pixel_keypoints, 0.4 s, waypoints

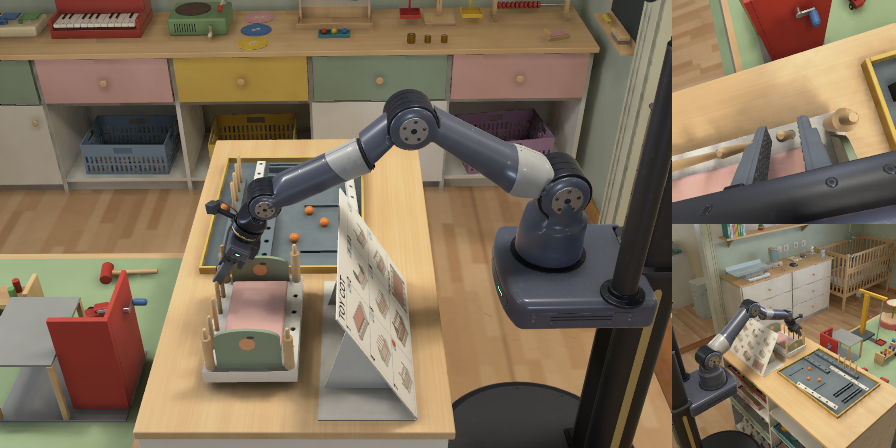R -254 107 1724, -48 71 52, 1 -58 81, 30. Base. Camera 1196, -2 -81 -58

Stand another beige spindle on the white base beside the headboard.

R406509497 B500500500
